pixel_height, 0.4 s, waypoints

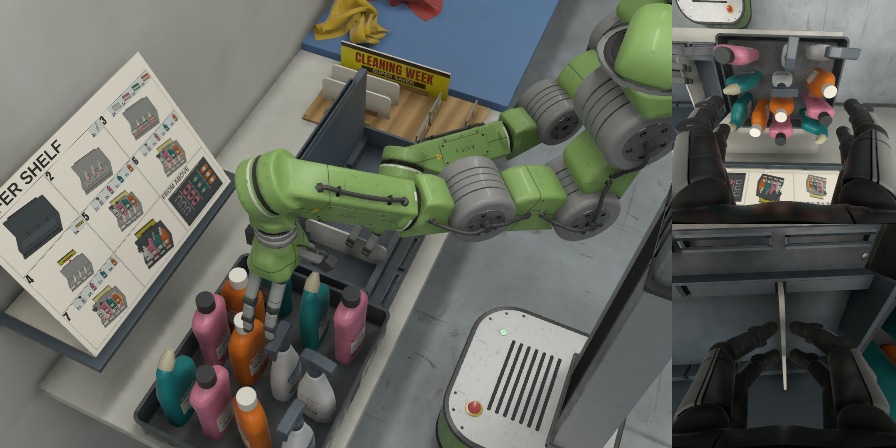R 58 1239 913, -25 97 7, -43 -5 -90, 11, tips 18 -14 147, 18 13 147, -18 14 146, -18 -12 146. L -80 965 613, 0 100 0, -43 0 -90, 126, tips 18 74 147, 18 -74 147, -18 -74 147, -18 74 147. Base. Camera 1311, 0 79 61, 100 0 0

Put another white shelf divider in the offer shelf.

R368200126500500501519t500491500i500509500m500509500r500489500 L282290345500501500500 B501500500
